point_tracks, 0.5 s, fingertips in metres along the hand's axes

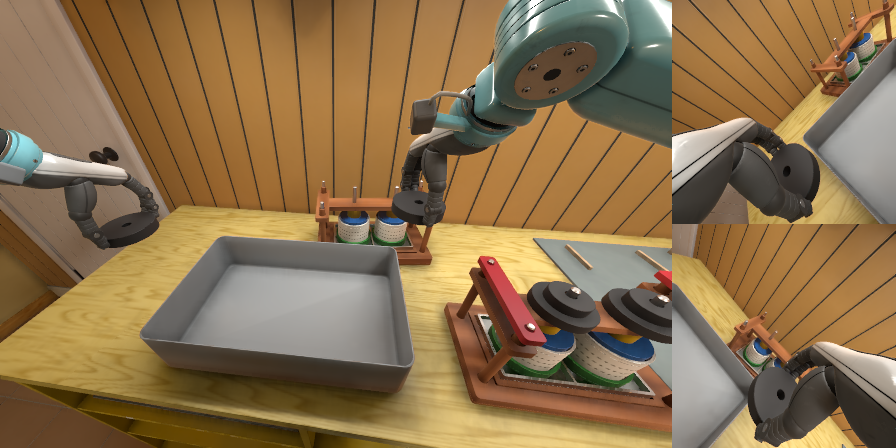R 132 -35 361, -1 82 58, -7 -58 81, 72, tips 15 3 125, 21 89 126, 4 91 125. L -356 1 384, 0 81 59, -19 58 -79, 71, tips 15 -3 124, 21 -90 126, 4 -88 126. Base. Head -8 36. Camera 482, 0 -81 -59
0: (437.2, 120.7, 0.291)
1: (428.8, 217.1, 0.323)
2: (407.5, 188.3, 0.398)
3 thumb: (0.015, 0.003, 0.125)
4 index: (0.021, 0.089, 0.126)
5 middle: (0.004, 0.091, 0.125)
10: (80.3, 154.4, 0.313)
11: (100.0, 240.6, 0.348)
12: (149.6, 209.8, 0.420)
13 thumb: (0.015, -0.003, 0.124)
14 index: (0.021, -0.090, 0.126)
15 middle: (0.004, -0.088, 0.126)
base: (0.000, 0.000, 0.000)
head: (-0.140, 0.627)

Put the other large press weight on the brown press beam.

0: (418.0, 122.7, 0.399)
1: (412.0, 192.9, 0.438)
2: (400.2, 176.4, 0.501)
3 thumb: (0.016, 0.030, 0.123)
4 index: (0.020, 0.071, 0.125)
5 middle: (0.005, 0.081, 0.124)
10: (78.8, 152.9, 0.311)
11: (103.7, 236.7, 0.352)
12: (145.5, 211.0, 0.412)
13 thumb: (0.016, -0.031, 0.122)
14 index: (0.021, -0.073, 0.126)
15 middle: (0.004, -0.077, 0.124)
